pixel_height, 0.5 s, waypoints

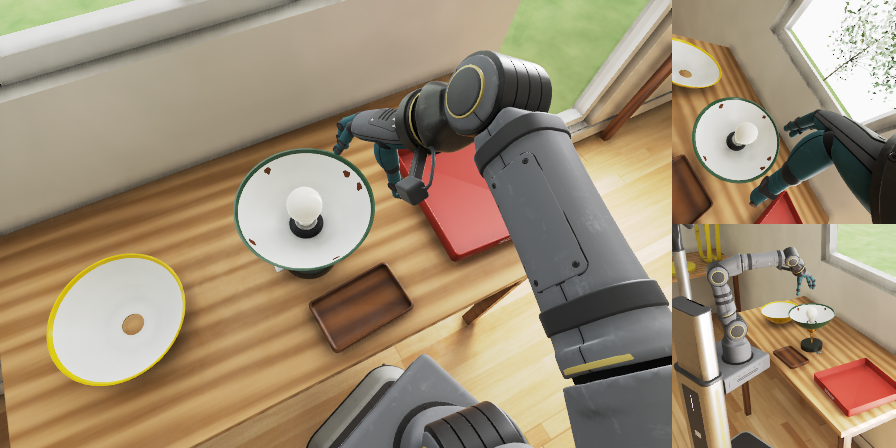R 47 433 309, 0 100 0, -71 0 70, 81, tips 13 -10 103, 18 89 104, 3 90 105. Base. Camera 797, 1 88 47, 100 -1 0

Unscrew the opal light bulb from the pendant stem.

R368169365500500500500 B515498500
